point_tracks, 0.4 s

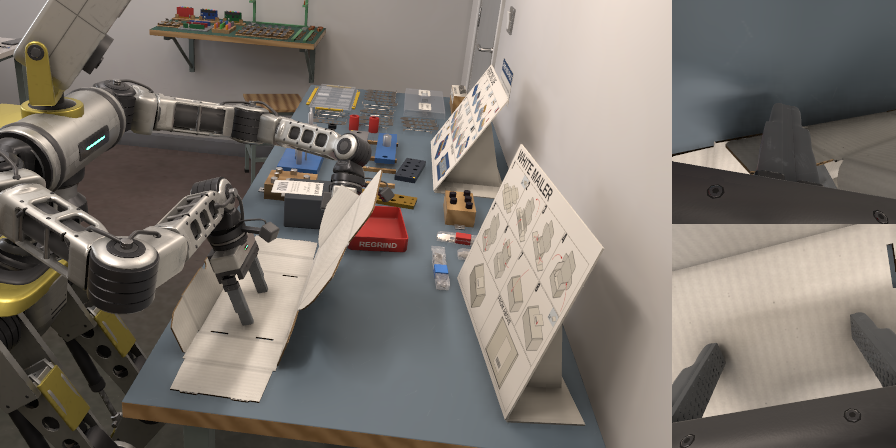R -148 139 1232, 29 89 36, -14 41 -90, 100. L 1 53 1369, -16 98 -15, -5 -16 -99, 0. Base. Camera 677, 7 -90 -43
0: (229.9, 242.1, 1.188)
1: (260.8, 283.9, 1.286)
2: (244.5, 318.5, 1.178)
10: (345.0, 191.5, 1.388)
11: (335.5, 249.0, 1.360)
12: (335.9, 250.3, 1.379)
base: (0.000, 0.000, 0.000)

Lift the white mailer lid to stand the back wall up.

0: (231.2, 248.6, 1.193)
1: (260.8, 289.7, 1.292)
2: (244.9, 324.8, 1.184)
10: (346.6, 192.2, 1.391)
11: (338.9, 250.7, 1.373)
12: (339.7, 251.0, 1.393)
